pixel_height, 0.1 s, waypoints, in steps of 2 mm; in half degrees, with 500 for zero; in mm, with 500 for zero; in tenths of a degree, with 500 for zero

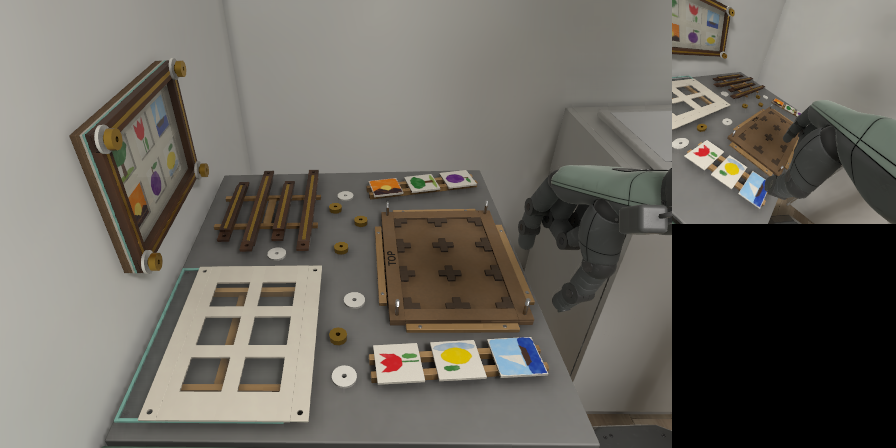R 217 346 395, -20 97 13, -14 -16 98, 44, tips 20 13 149, 20 99 150, 8 52 90, -13 48 80. Base. Camera 1306, -2 58 81, 100 4 0

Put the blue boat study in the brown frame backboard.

R530313439491508491499t500501500i500501500m500500499r500500500 B500500500
